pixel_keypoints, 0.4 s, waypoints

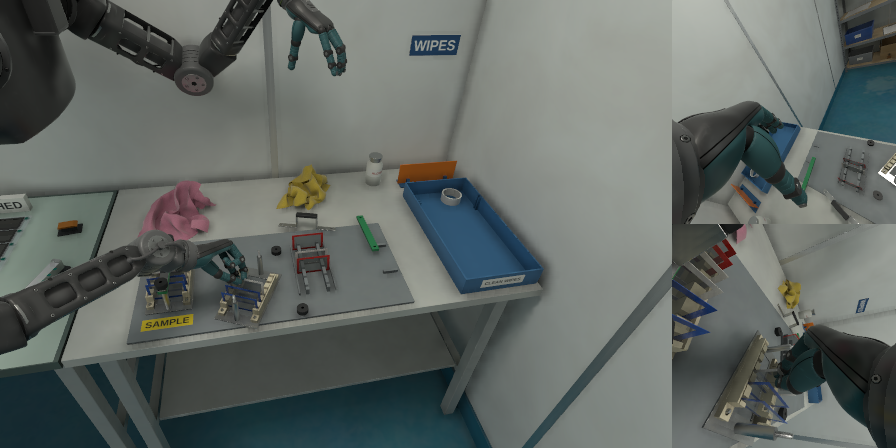R -226 124 925, 56 70 44, 29 -67 69, 0, tips 14 39 125, 23 49 125, 6 51 125, -10 42 58. L -51 -352 897, -1 86 52, -87 -26 42, 96, tips 15 12 123, 21 -106 124, 4 -106 125, -13 -107 122. Base. Camera 1568, 5 -77 -63

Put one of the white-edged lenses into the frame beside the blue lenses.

R367530506t501510497i500500500m500496498r500500500 L475175500 B500500500
